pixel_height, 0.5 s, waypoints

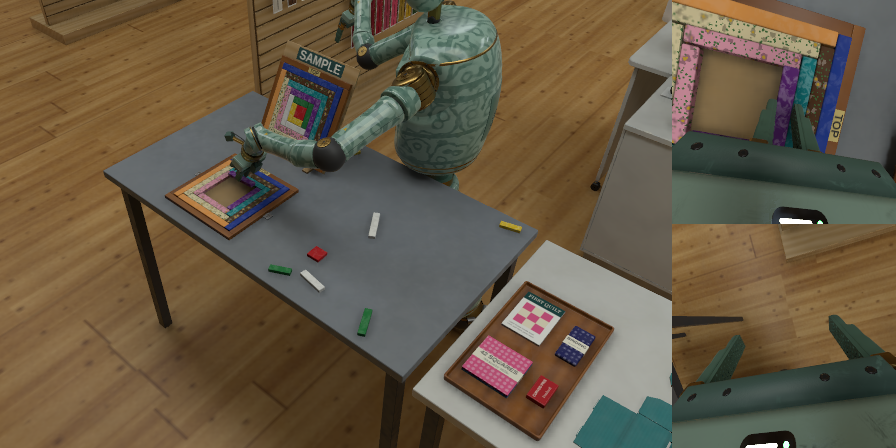R 51 1158 2435, -25 93 28, 69 -3 73, 110. L -301 1265 1637, -34 89 29, 65 0 76, 20. Base. Camera 1313, 0 67 74, 100 0 0

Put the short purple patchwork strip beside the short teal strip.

R347033154 L241176038502501501491 B500500500
